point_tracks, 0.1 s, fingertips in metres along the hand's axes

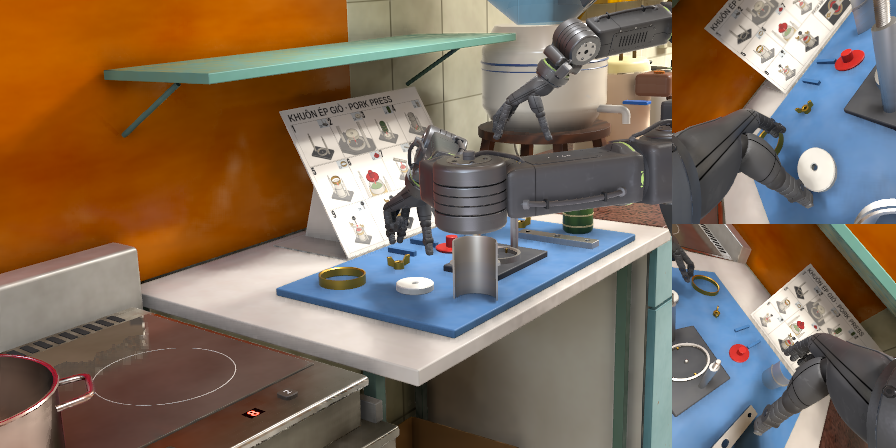R 363 -173 1819, 4 97 25, -91 -7 41, 81, tips 13 -10 103, 18 89 104, 3 90 105, -11 90 102, -24 88 86. L 132 33 1614, 4 97 26, 54 20 -82, 81, tips 13 8 104, 20 -85 106, 5 -87 105, -8 -34 55, -18 -33 50. Base. Camera 533, -5 -97 -24
0: (522.0, 71.7, 1.789)
1: (547.4, 134.6, 1.798)
2: (496.1, 133.2, 1.839)
3 thumb: (0.013, -0.010, 0.103)
4 index: (0.018, 0.089, 0.104)
5 middle: (0.003, 0.090, 0.105)
6 ring: (-0.011, 0.090, 0.102)
7 little: (-0.024, 0.088, 0.086)
10: (409.8, 174.3, 1.583)
11: (429.3, 248.6, 1.573)
12: (394.1, 236.3, 1.656)
13 thumb: (0.013, 0.008, 0.104)
14 index: (0.020, -0.085, 0.106)
15 middle: (0.005, -0.087, 0.105)
16 ring: (-0.008, -0.034, 0.055)
17 little: (-0.018, -0.033, 0.050)
base: (0.000, 0.000, 0.000)

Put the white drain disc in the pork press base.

0: (544.8, 84.5, 1.814)
1: (570.7, 145.8, 1.827)
2: (518.7, 145.6, 1.858)
10: (412.1, 196.1, 1.591)
11: (431.8, 270.2, 1.581)
12: (395.9, 256.9, 1.663)
14 index: (0.020, -0.087, 0.105)
15 middle: (0.005, -0.087, 0.104)
16 ring: (-0.009, -0.034, 0.055)
17 little: (-0.018, -0.032, 0.049)
